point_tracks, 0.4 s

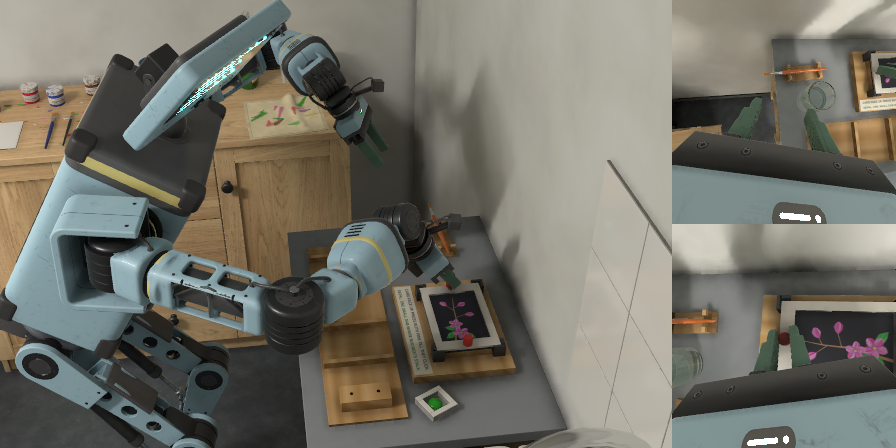R 228 108 1704, 57 52 64, 35 55 -76, 16. L 96 -154 1878, 58 72 39, -19 58 -80, 60. Base. Camera 1160, -4 -81 -58
0: (419.6, 246.6, 1.628)
1: (445.9, 271.8, 1.718)
2: (454.2, 282.6, 1.690)
10: (347.5, 110.6, 1.831)
11: (376.2, 162.3, 1.846)
12: (381.5, 143.5, 1.910)
base: (0.000, 0.000, 0.000)

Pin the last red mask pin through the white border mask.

0: (419.0, 255.5, 1.641)
1: (446.8, 282.5, 1.725)
2: (451.4, 288.7, 1.710)
10: (347.7, 110.6, 1.832)
11: (376.4, 162.3, 1.846)
12: (381.7, 143.5, 1.910)
